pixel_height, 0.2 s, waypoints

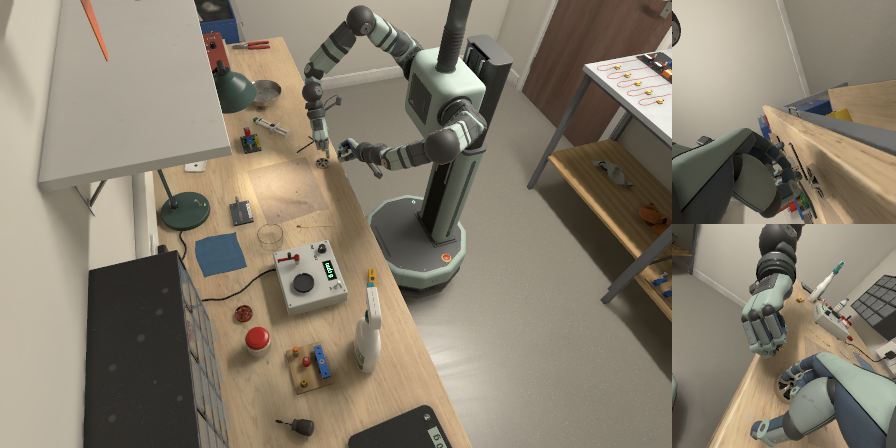R -10 1078 1195, 21 98 1, 4 0 -100, 41, tips 13 3 105, 13 76 106, 5 37 63, -8 34 56. L 25 1073 1148, -82 57 3, -2 2 -100, 0, tips 14 -33 90, 16 -44 93, 5 -37 55, -9 -35 48. Base. Camera 1115, 2 79 62, 100 -2 0

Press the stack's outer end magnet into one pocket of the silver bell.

R326148033500501501499t501501499i499500499m500500501r500500500 L336156041500500501501t501495497i500504498m500500500r500500500 B500500500
